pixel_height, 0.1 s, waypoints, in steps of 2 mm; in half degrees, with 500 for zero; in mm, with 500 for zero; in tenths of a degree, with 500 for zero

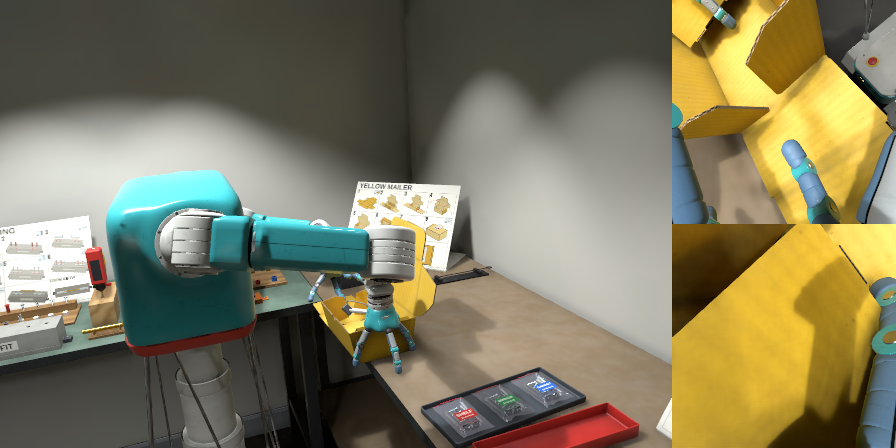R 63 628 1126, 1 100 1, 94 -1 34, 126, tips 0 -73 123, 80 0 119, 0 73 123, -73 0 123. L -29 586 1399, 24 71 -66, -94 0 -34, 126, tips 0 94 109, 99 0 106, 0 -94 110, -7 0 123. Base. Camera 1461, -2 26 97, 100 8 0

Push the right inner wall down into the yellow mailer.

R385361409492501499500t500500500i452500511m500500500r499500500 L345298437500500500500t500500500i500500500m500500500r500500500 B500500499
